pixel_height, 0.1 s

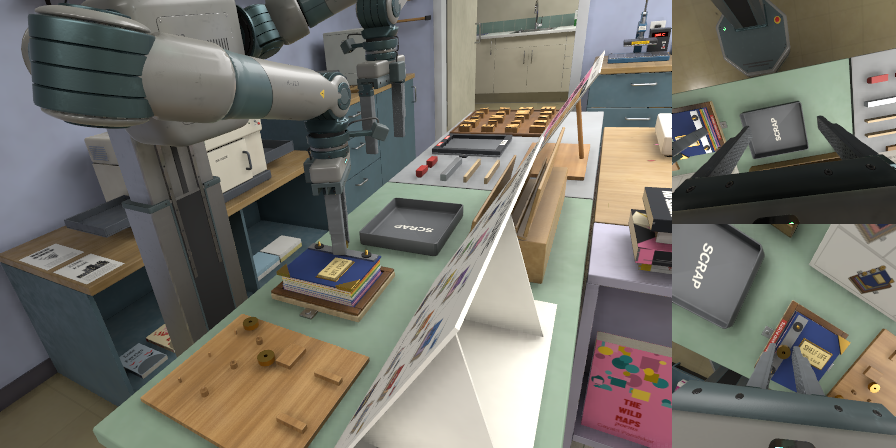R -32 358 686, 0 100 0, -15 0 -99, 31. L 84 240 921, 0 100 1, 55 -1 84, 121. Camera 431, -5 42 90, 99 11 0

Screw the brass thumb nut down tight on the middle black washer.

R340241073500427500500 L385139191
